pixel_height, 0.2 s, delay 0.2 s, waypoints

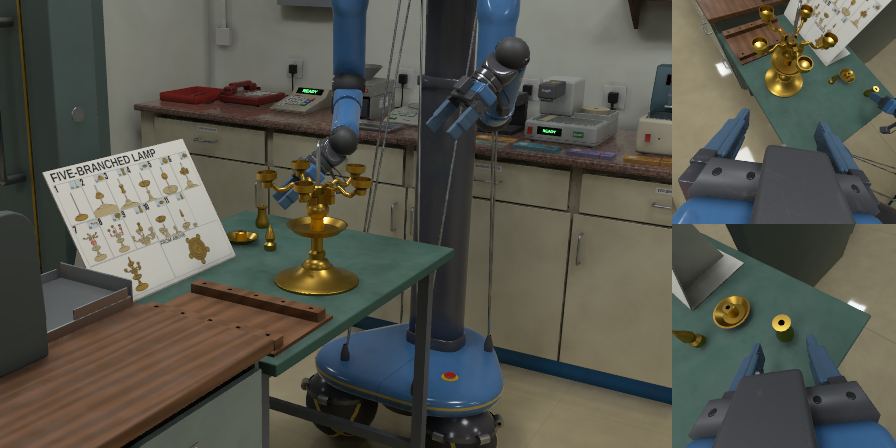R -131 601 2247, -72 67 -21, -27 0 96, 61. L 241 348 1927, -67 71 -24, -33 1 94, 94. Base. Camera 673, 1 28 96, 100 -2 0

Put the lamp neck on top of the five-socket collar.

R270208048500499500500 L442127325 B500500500
